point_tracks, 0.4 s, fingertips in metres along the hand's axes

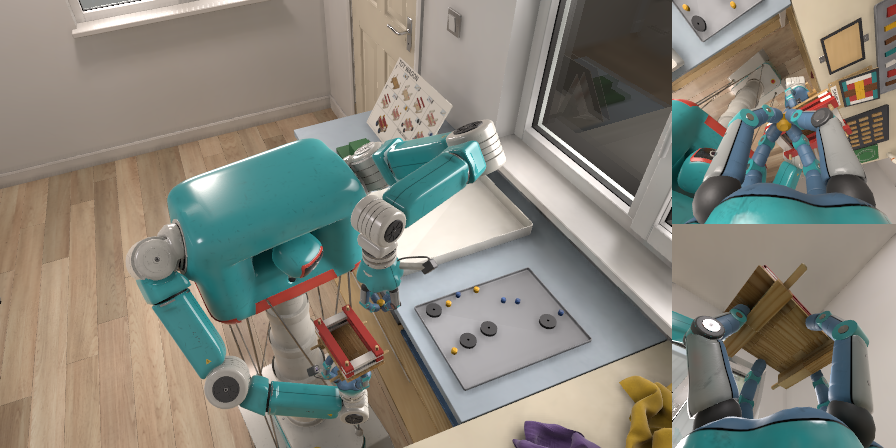R 26 256 1046, -7 -73 -68, 48 57 -67, 93, tips 0 -53 123, 39 0 123, 0 53 123, -41 0 124. L 86 151 997, 8 73 68, 63 49 -60, 10, tips 0 11 122, 11 0 122, 0 -12 122, -11 0 122. Base. Camera 1203, -6 -73 -68
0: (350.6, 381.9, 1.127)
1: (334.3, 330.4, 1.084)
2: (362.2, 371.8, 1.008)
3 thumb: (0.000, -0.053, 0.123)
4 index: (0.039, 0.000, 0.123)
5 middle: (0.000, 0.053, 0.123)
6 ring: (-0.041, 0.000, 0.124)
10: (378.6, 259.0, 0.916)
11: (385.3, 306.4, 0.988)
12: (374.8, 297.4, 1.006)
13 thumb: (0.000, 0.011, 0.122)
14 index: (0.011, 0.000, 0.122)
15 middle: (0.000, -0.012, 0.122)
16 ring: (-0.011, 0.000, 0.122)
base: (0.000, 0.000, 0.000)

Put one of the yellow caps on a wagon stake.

0: (350.6, 381.7, 1.127)
1: (336.0, 332.8, 1.079)
2: (360.2, 368.8, 1.013)
3 thumb: (0.000, -0.014, 0.115)
4 index: (-0.010, 0.006, 0.092)
5 middle: (0.000, -0.001, 0.102)
6 ring: (0.009, 0.006, 0.094)
10: (344.4, 300.5, 0.859)
11: (352.3, 346.8, 0.932)
12: (346.6, 339.0, 0.946)
13 thumb: (0.000, 0.000, 0.116)
14 index: (-0.006, 0.000, 0.111)
15 middle: (0.000, 0.005, 0.112)
16 ring: (0.005, 0.000, 0.111)
